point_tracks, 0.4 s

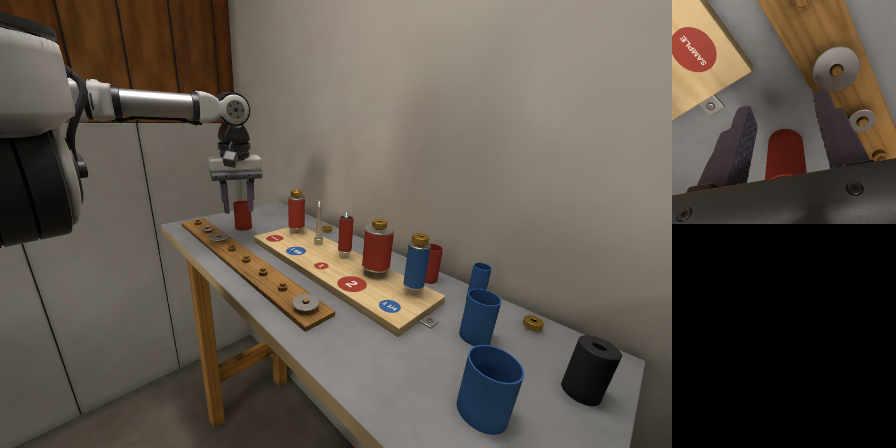R -235 -42 746, -5 92 39, -91 11 -39, 44. Base. Camera 327, 4 -94 -35
0: (234.2, 156.1, 0.700)
1: (251.3, 204.7, 0.759)
2: (223.8, 207.1, 0.733)
base: (0.000, 0.000, 0.000)

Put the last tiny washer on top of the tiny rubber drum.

0: (205.0, 167.0, 0.743)
1: (223.3, 212.4, 0.801)
2: (196.6, 215.7, 0.770)
